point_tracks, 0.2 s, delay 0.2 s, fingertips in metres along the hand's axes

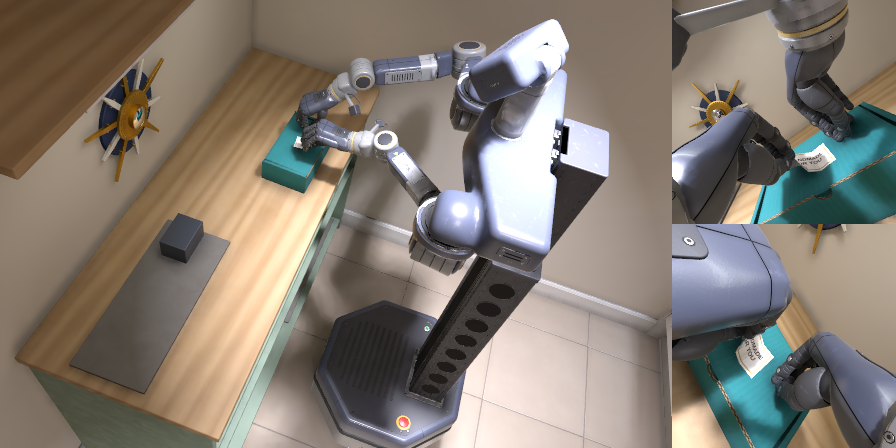R -81 -284 1673, -21 55 81, -97 1 -26, 0, tips 12 43 123, 22 49 125, 4 52 125, -12 51 122, -28 53 110. L -76 -233 1600, -69 27 67, 64 66 39, 0, tips 12 -45 123, 21 -50 124, 3 -54 126, -12 -47 122, -27 -49 109. Base. Camera 1234, 14 -60 -78
0: (315.3, 98.1, 1.576)
1: (311.1, 127.6, 1.675)
2: (304.5, 127.3, 1.670)
3 thumb: (0.012, 0.043, 0.123)
4 index: (0.022, 0.049, 0.125)
5 middle: (0.004, 0.052, 0.125)
6 ring: (-0.012, 0.051, 0.122)
7 little: (-0.028, 0.053, 0.110)
10: (337.5, 124.6, 1.519)
11: (310.8, 143.6, 1.604)
12: (306.1, 138.6, 1.596)
13 thumb: (0.012, -0.045, 0.123)
14 index: (0.021, -0.050, 0.124)
15 middle: (0.003, -0.054, 0.126)
16 ring: (-0.012, -0.047, 0.122)
17 little: (-0.027, -0.049, 0.109)
base: (0.000, 0.000, 0.000)

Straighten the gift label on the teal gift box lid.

0: (315.3, 99.2, 1.579)
1: (311.3, 128.5, 1.678)
2: (304.7, 128.3, 1.673)
3 thumb: (0.014, 0.044, 0.123)
4 index: (0.023, 0.050, 0.125)
10: (340.1, 123.5, 1.520)
11: (311.2, 140.9, 1.601)
12: (306.9, 135.6, 1.593)
13 thumb: (0.017, -0.062, 0.115)
14 index: (0.020, -0.041, 0.120)
15 middle: (0.004, -0.046, 0.122)
